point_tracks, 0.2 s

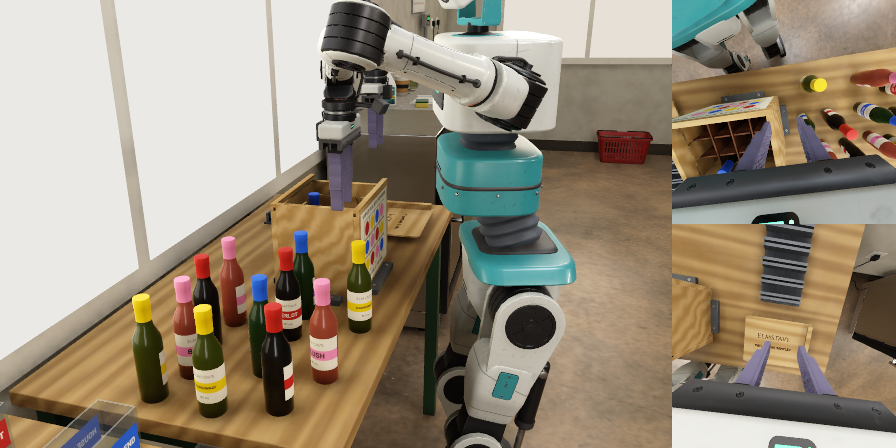R 113 -234 1760, 3 94 33, 31 -32 90, 50. L 11 -48 1251, 2 94 35, -31 34 -89, 47. Base. Camera 614, -3 -94 -34
0: (374.7, 98.0, 1.720)
1: (371.8, 143.2, 1.728)
2: (377.9, 138.2, 1.791)
10: (339.5, 140.7, 1.210)
11: (335.4, 204.2, 1.221)
12: (345.3, 194.2, 1.281)
base: (0.000, 0.000, 0.000)

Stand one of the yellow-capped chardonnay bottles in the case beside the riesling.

0: (374.7, 98.0, 1.720)
1: (371.8, 143.2, 1.728)
2: (377.9, 138.1, 1.791)
10: (347.5, 147.8, 1.163)
11: (343.5, 213.8, 1.173)
12: (353.4, 203.1, 1.233)
